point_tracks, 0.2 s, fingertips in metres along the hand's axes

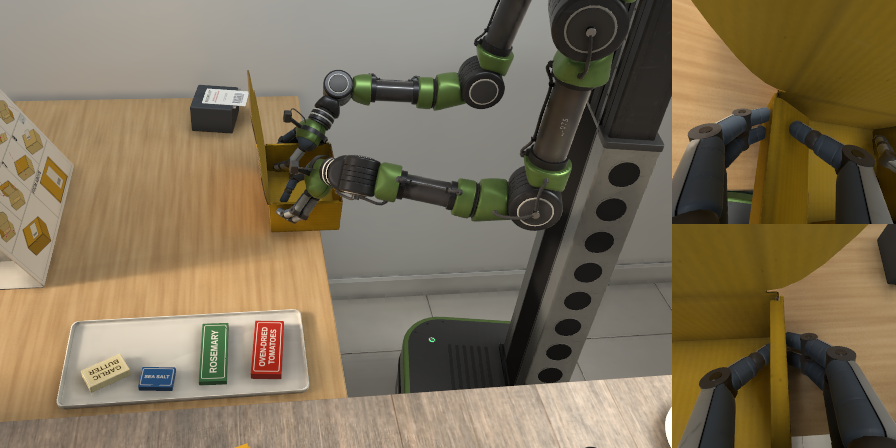R -146 -154 1844, -72 56 41, -14 -69 71, 4, tips 0 -15 143, 12 7 145, -12 6 145. L -114 -43 1650, -69 49 54, -11 -80 59, 21, tips 0 14 139, 12 -22 143, -12 -25 144. Base. Camera 1096, 5 -77 -64
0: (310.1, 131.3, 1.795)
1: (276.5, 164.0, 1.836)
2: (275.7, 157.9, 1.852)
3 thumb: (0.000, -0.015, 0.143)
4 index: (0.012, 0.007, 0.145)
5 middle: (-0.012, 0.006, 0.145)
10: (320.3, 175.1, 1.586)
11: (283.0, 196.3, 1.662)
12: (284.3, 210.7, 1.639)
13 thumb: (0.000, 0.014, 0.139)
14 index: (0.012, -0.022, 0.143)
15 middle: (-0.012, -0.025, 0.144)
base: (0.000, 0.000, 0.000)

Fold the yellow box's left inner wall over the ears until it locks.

0: (311.8, 135.5, 1.802)
1: (276.2, 166.2, 1.840)
2: (275.5, 161.0, 1.854)
3 thumb: (0.000, 0.001, 0.136)
4 index: (0.012, -0.005, 0.139)
5 middle: (-0.012, -0.006, 0.139)
10: (317.3, 176.9, 1.598)
11: (282.8, 204.8, 1.667)
12: (283.5, 211.5, 1.655)
13 thumb: (0.000, 0.008, 0.139)
14 index: (0.012, -0.010, 0.141)
15 middle: (-0.012, -0.009, 0.141)
